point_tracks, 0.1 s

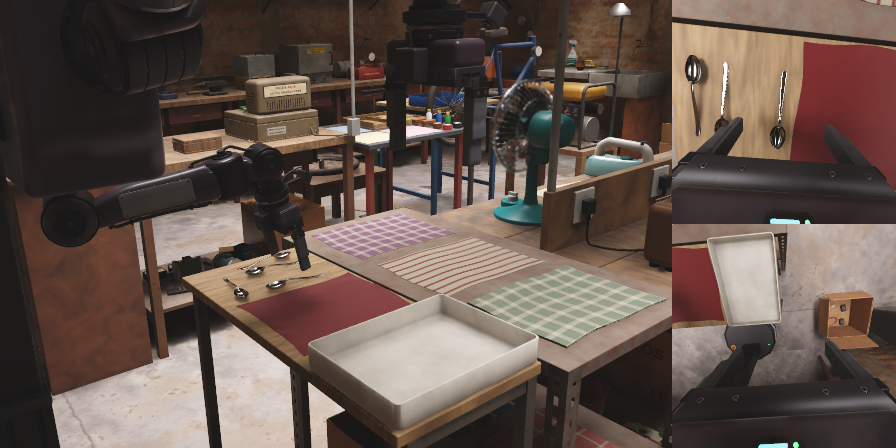R 112 -90 738, 3 95 31, 59 23 -77, 110. L -98 66 1310, 20 89 41, 59 22 -78, 110. Base. Camera 526, -3 -95 -30
0: (433.2, 38.8, 0.701)
1: (394.2, 139.1, 0.788)
2: (474.1, 154.2, 0.688)
10: (273.5, 202.5, 1.260)
11: (305.1, 263.5, 1.259)
12: (271.5, 246.9, 1.360)
base: (0.000, 0.000, 0.000)

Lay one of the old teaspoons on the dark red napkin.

0: (433.1, 39.2, 0.702)
1: (394.0, 139.1, 0.789)
2: (474.4, 154.3, 0.689)
10: (273.6, 202.4, 1.260)
11: (305.1, 263.4, 1.259)
12: (271.7, 246.8, 1.360)
